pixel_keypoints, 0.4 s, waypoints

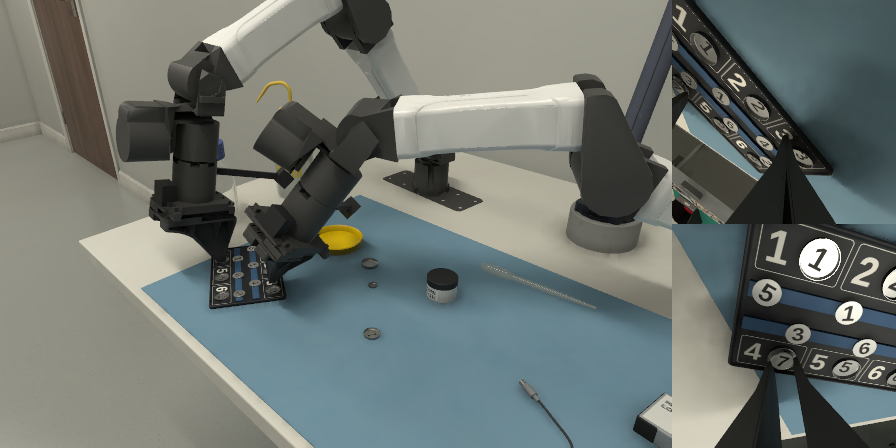R -171 42 777, -14 93 35, 61 36 -71, 15. L -81 71 722, -58 74 35, 62 68 -40, 0. Camera 409, -3 -89 -46

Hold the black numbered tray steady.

R389423500376531507390551493 L490478500
